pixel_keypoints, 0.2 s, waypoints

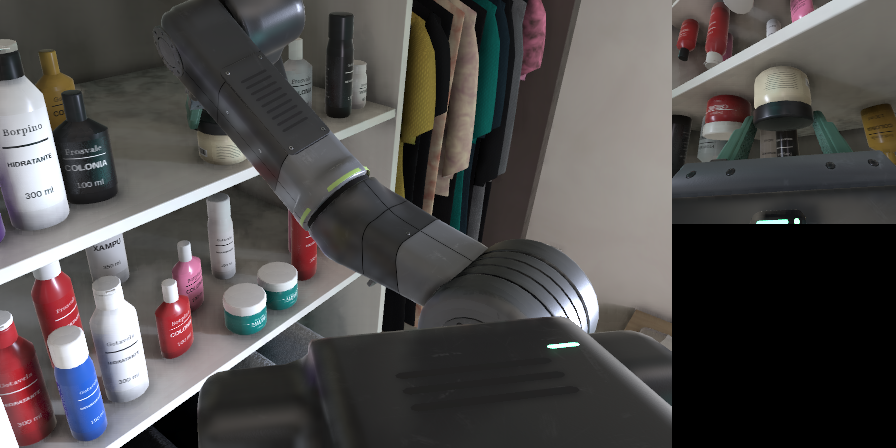R -149 -144 746, -33 27 91, -91 19 -38, 67. Camera 1796, 3 -87 -50

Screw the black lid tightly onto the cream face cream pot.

R383277503415344497356348523
